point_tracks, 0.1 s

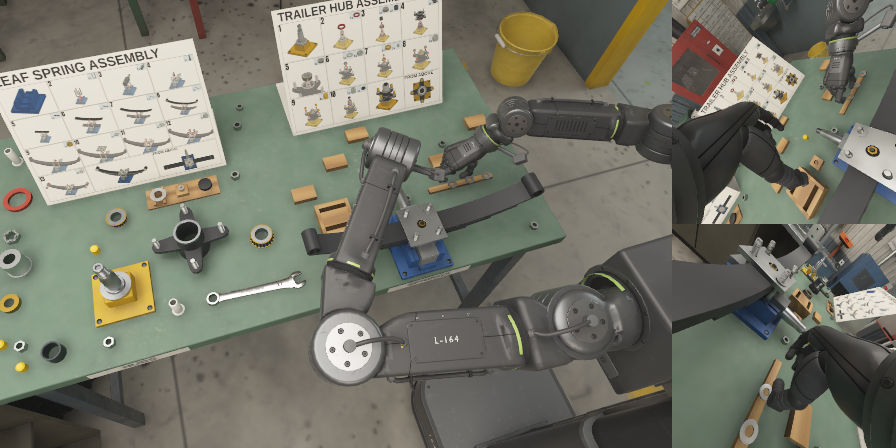R 275 -105 1138, -7 50 86, -95 23 -21, 18, tips 13 18 90, 14 61 91, 5 36 62, -8 34 55, -18 33 50. L 106 -101 922, -3 49 87, -14 86 -48, 45, tips 13 0 104, 13 -79 106, 6 -37 62, -8 -34 55, -18 -33 50. Base. Camera 988, 3 -48 -88
0: (467.0, 146.4, 1.034)
1: (458.8, 176.9, 1.142)
2: (444.2, 180.4, 1.134)
3: (0.013, 0.018, 0.090)
4: (0.014, 0.061, 0.091)
5: (0.005, 0.036, 0.062)
6: (-0.008, 0.034, 0.055)
7: (-0.018, 0.033, 0.050)
10: (399.2, 129.1, 0.817)
11: (388.9, 184.2, 0.906)
12: (391.6, 156.7, 0.938)
13: (0.013, 0.000, 0.104)
14: (0.013, -0.079, 0.106)
15: (0.006, -0.037, 0.062)
16: (-0.008, -0.034, 0.055)
17: (-0.018, -0.033, 0.050)
base: (0.000, 0.000, 0.000)

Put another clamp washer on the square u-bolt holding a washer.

0: (469.4, 145.9, 1.056)
1: (460.7, 175.8, 1.164)
2: (446.5, 179.0, 1.156)
4: (0.014, 0.062, 0.091)
15: (0.006, -0.036, 0.061)
16: (-0.008, -0.034, 0.054)
